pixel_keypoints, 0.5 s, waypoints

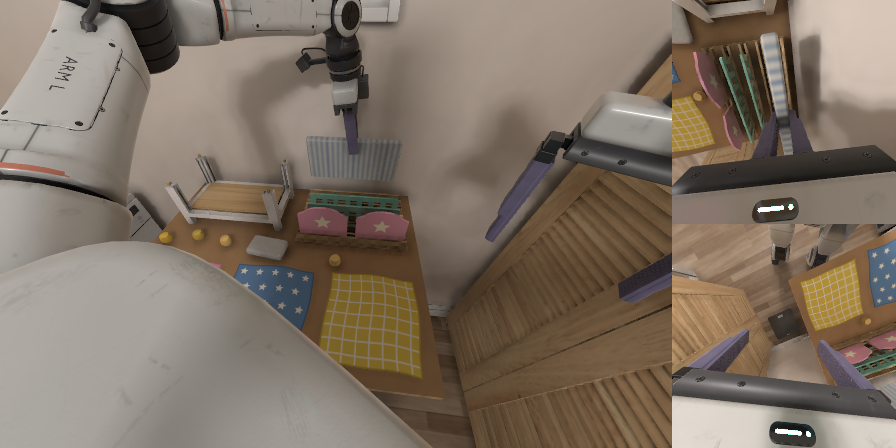R 271 39 275, -1 70 71, -79 -44 43, 128. L 46 -203 584, 16 59 79, 11 -81 58, 19. Base. Head 38 45. Camera 476, 0 -70 -71

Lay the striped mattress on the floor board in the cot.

R817419501800597501653505501 L484293343497362381496372403 B500500500
